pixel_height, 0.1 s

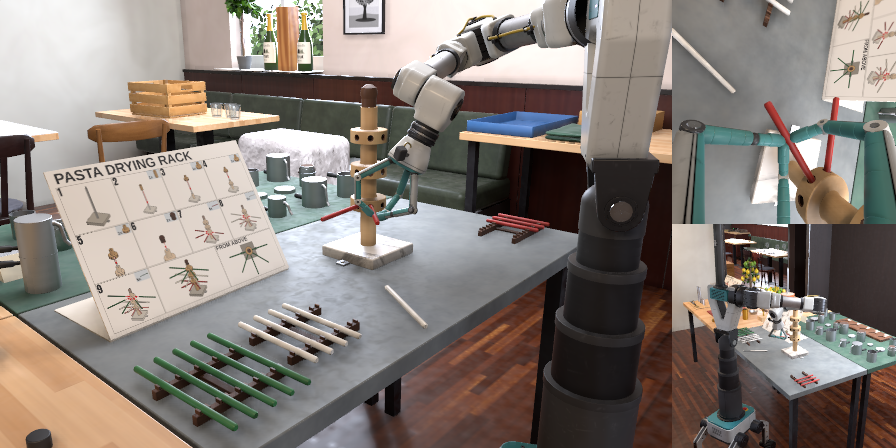R 70 372 1190, -47 88 -3, -51 -25 82, 4, tips 0 -5 167, 13 8 167, -5 2 167. Base. Camera 470, 0 29 96, 100 1 0

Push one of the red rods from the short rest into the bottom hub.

R370226098500500500496t500505497i492495496m505498497 B500500500
